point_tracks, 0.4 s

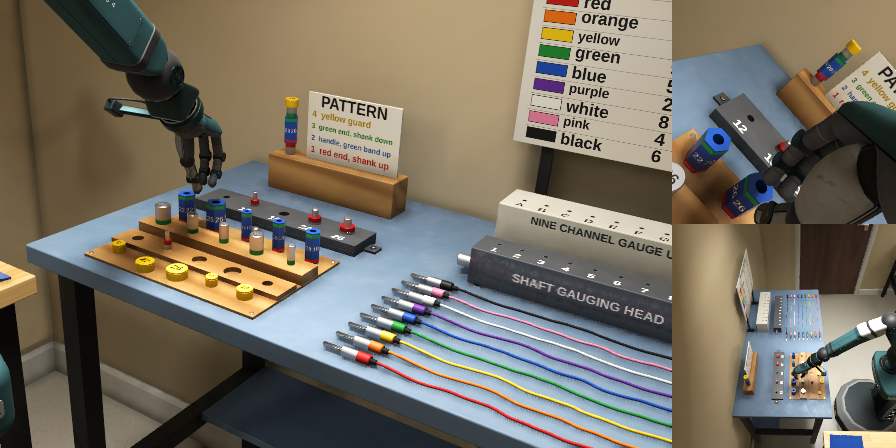R -215 -69 1207, -1 89 45, 40 -41 82, 14, tips 15 33 124, 24 61 126, 7 62 125. Base. Camera 505, 5 -92 -38
0: (195.7, 108.6, 1.153)
1: (195.6, 184.1, 1.193)
2: (207.0, 176.4, 1.221)
3: (0.015, 0.033, 0.124)
4: (0.024, 0.061, 0.126)
5: (0.007, 0.062, 0.125)
base: (0.000, 0.000, 0.000)

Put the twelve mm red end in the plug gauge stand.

0: (159.1, 139.1, 1.101)
1: (160.5, 216.9, 1.141)
2: (172.8, 208.1, 1.169)
3: (0.015, 0.033, 0.125)
